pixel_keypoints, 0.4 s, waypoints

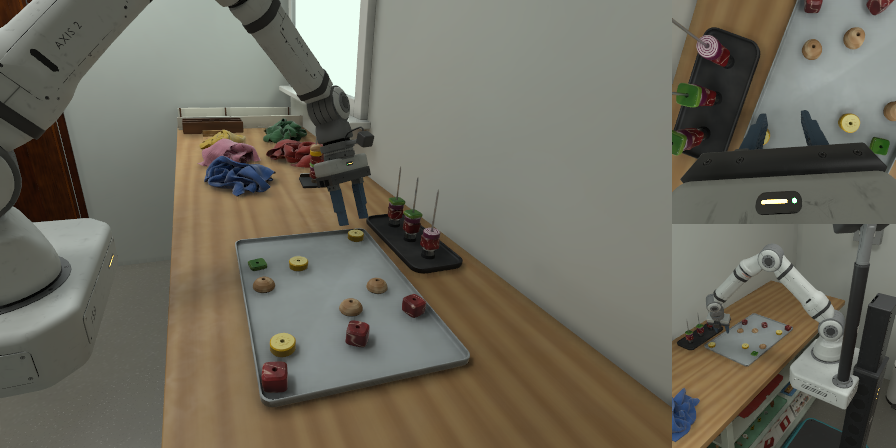R 35 -16 813, 22 96 14, -72 26 -64, 48. Base. Camera 412, 4 -91 -42

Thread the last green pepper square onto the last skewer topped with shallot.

R487408486503499450469498495
